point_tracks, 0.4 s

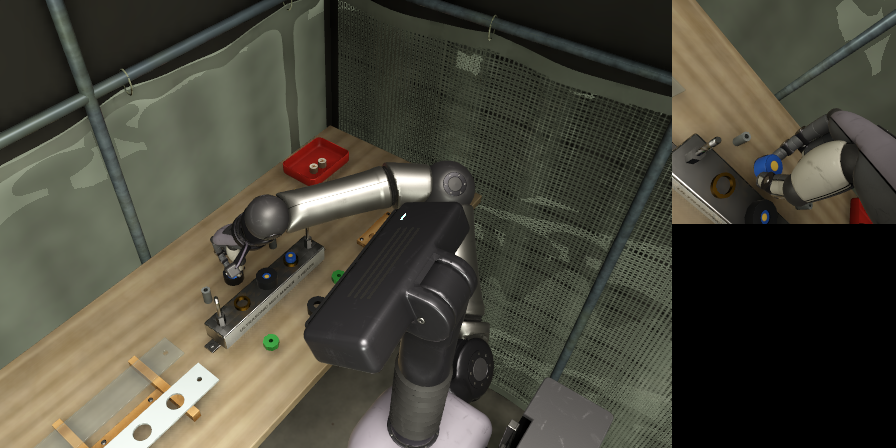R -189 79 1079, 0 71 71, -78 -44 44, 8, tips 14 24 105, 13 53 105, 6 38 53, -9 37 47. Base. Camera 977, -1 -71 -71
0: (222.1, 219.3, 0.995)
1: (236.7, 269.8, 1.073)
2: (225.8, 262.5, 1.086)
3: (0.014, 0.024, 0.105)
4: (0.013, 0.053, 0.105)
5: (0.006, 0.038, 0.053)
6: (-0.009, 0.037, 0.047)
base: (0.000, 0.000, 0.000)

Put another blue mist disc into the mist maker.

0: (224.8, 226.9, 1.010)
1: (237.4, 275.1, 1.090)
2: (229.8, 270.0, 1.099)
3: (0.015, 0.035, 0.102)
4: (0.015, 0.042, 0.102)
